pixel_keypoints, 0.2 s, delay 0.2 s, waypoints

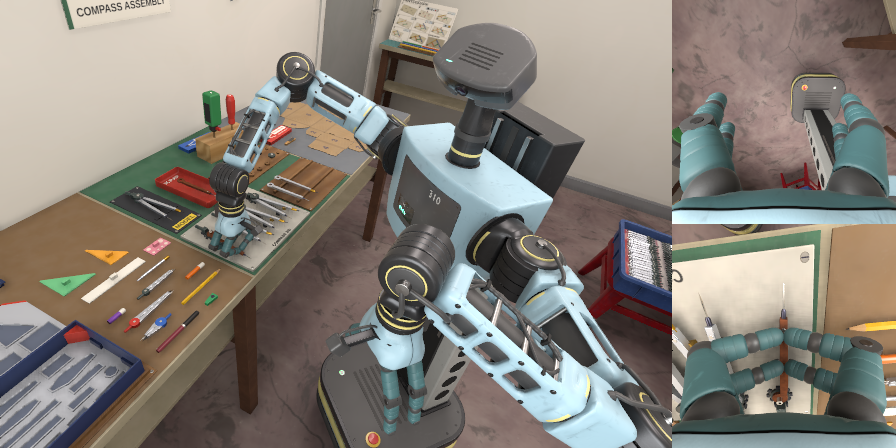R -264 71 1036, -11 77 63, -53 49 -69, 0, tips 19 -8 107, 19 7 107, -19 8 107, -19 -8 108. L 60 213 559, -12 77 62, -39 -61 69, 112, tips 19 66 131, 19 -66 131, -19 -66 131, -19 66 131. Base. Camera 731, 11 -77 -62

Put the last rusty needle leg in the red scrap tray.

R396479493401531493396537493t500501500i500496498m500495497r500505498 L558645502521668501565789499i500500500 B500499500
